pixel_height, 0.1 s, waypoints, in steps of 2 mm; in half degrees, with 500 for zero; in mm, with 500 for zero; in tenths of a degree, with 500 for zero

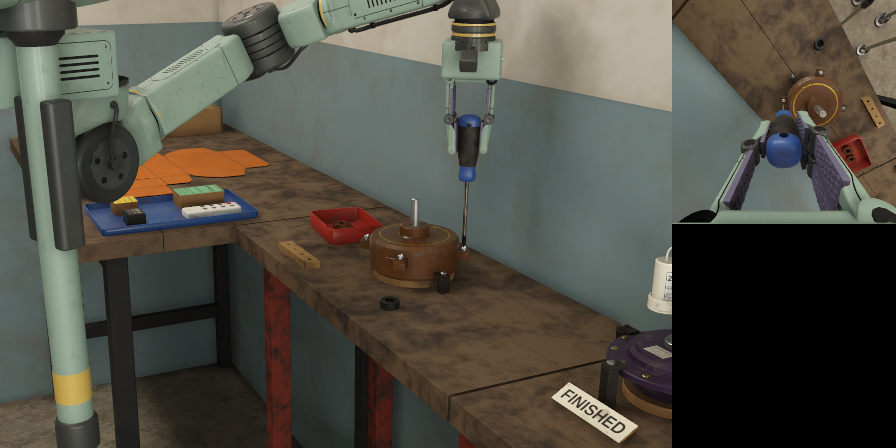R 198 260 1320, 0 100 2, -98 0 22, 31. Base. Camera 1282, 0 28 96, 100 0 0

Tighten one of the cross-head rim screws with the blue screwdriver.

R468139511500401499491 B500500500
